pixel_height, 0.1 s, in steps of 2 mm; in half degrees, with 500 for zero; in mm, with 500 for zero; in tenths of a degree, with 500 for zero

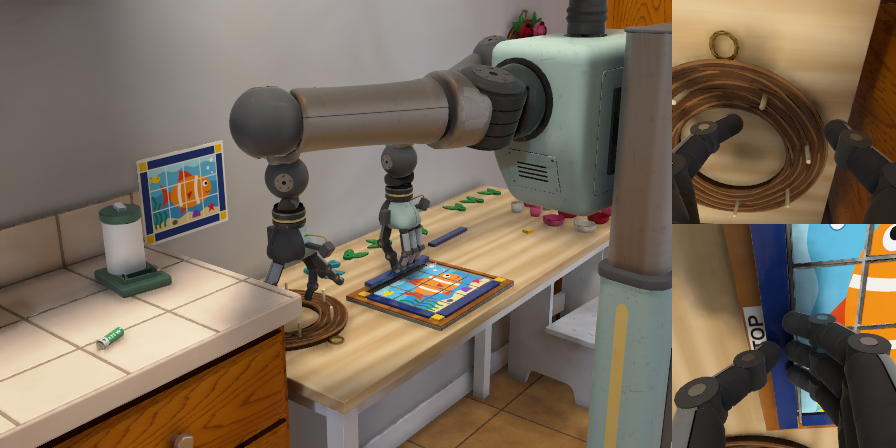R 121 638 1631, -1 100 -1, 75 0 -66, 2, tips 0 -11 145, 23 8 147, 0 8 147, -23 8 147. L -94 589 1333, 1 100 2, -67 2 -74, 60, tips 0 39 145, 23 -101 131, 0 -38 147, -23 -102 129. Base. Camera 1410, -1 32 95, 100 3 0

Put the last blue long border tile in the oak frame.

R398263384500500500498t500512494i500494498m500493497r500493497 L293298410500500500499t500501500i500497497m500500500r500500500 B500500500
